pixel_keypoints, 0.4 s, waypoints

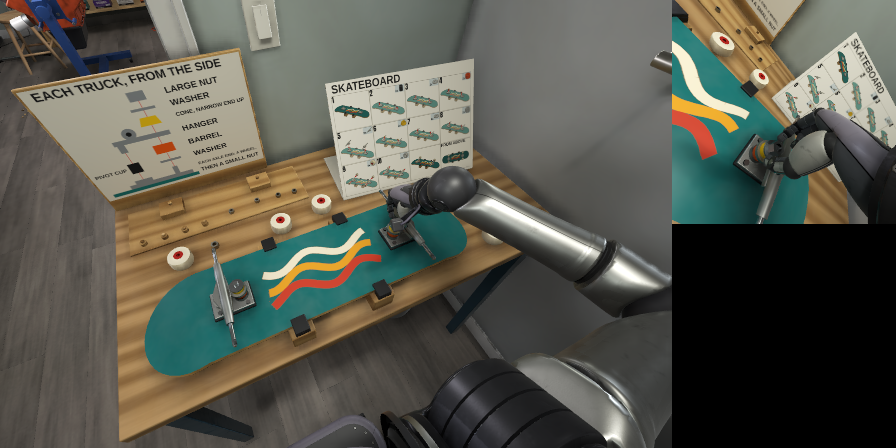R 129 -8 654, 0 63 77, -36 -72 59, 15, tips 12 20 104, 13 59 105, 5 37 61, -8 34 55. Base. Head -25 52. Camera 635, 0 -62 -79

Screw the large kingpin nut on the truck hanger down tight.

R568431499565495514552490489t500500500i500500500m500500501r500500500 B500500500
